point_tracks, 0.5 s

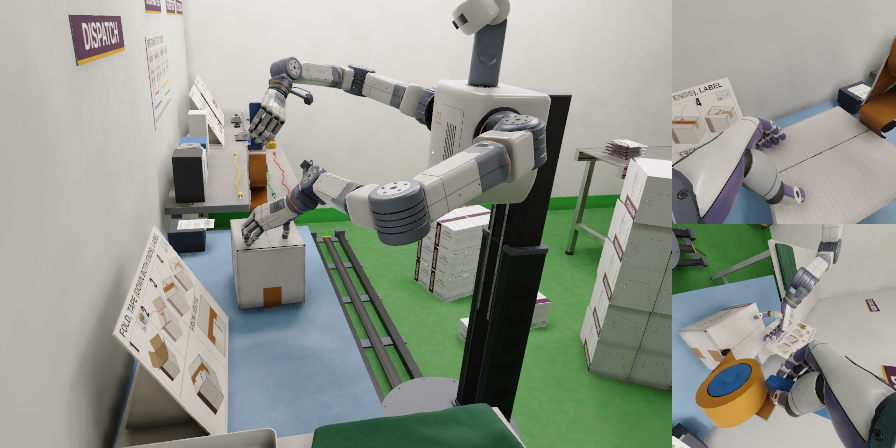R -213 -238 1372, -60 78 18, 36 46 -81, 16, tips 17 31 125, 21 63 126, 4 60 126, -12 56 121, -27 56 109. L -178 27 1257, -19 67 71, 97 3 23, 77, tips 15 -1 125, 21 -93 125, 4 -94 125, -12 -94 121, -28 -95 107. Base. Camera 702, 3 -92 -38
0: (283.9, 103.2, 1.351)
1: (257.7, 136.4, 1.387)
2: (260.6, 140.4, 1.358)
3: (0.017, 0.031, 0.125)
4: (0.021, 0.063, 0.126)
5: (0.004, 0.060, 0.126)
6: (-0.012, 0.056, 0.121)
7: (-0.027, 0.056, 0.109)
10: (270.5, 200.8, 1.171)
11: (284.9, 234.0, 1.269)
12: (246.9, 233.2, 1.246)
13: (0.015, -0.001, 0.125)
14: (0.021, -0.093, 0.125)
15: (0.004, -0.094, 0.125)
16: (-0.012, -0.094, 0.121)
17: (-0.028, -0.095, 0.107)
base: (0.000, 0.000, 0.000)

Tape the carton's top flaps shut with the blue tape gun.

0: (287.7, 107.6, 1.296)
1: (260.0, 139.6, 1.341)
2: (261.8, 143.6, 1.326)
3: (0.014, 0.062, 0.112)
4: (0.020, 0.046, 0.120)
5: (0.004, 0.054, 0.123)
6: (-0.012, 0.050, 0.119)
7: (-0.027, 0.056, 0.108)
10: (269.6, 204.8, 1.174)
11: (284.9, 237.6, 1.272)
12: (246.0, 237.3, 1.248)
13: (0.014, 0.002, 0.124)
16: (-0.015, -0.096, 0.122)
